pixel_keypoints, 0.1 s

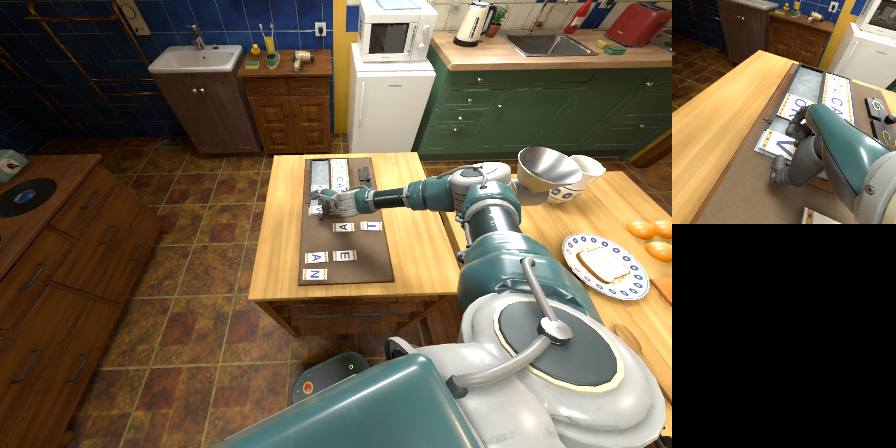R -64 -52 843, -45 51 74, -6 -84 54, 22, tips 17 20 107, 17 71 108, 7 44 66, -10 41 59, -22 40 53. Base. Head -22 56. Camera 683, 0 -56 -83

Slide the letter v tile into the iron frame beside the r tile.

R496450496482486497482468502t498496500i499505500m500499504r500500502l500500502 B500500500
